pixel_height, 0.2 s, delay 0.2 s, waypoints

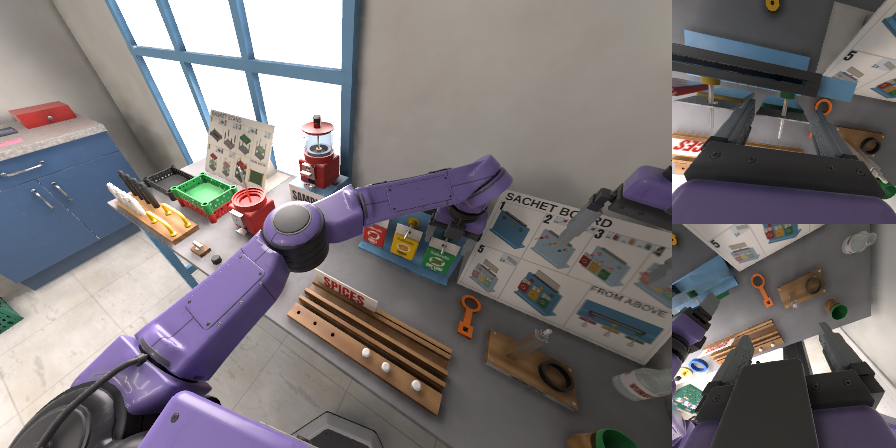R 407 263 209, 0 100 0, 71 0 -70, 94. L 281 426 381, 11 98 18, 85 0 -52, 77. Base. Camera 608, 0 69 72, 100 0 0

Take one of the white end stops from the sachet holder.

R609254345 L448253207491500506491 B500500500
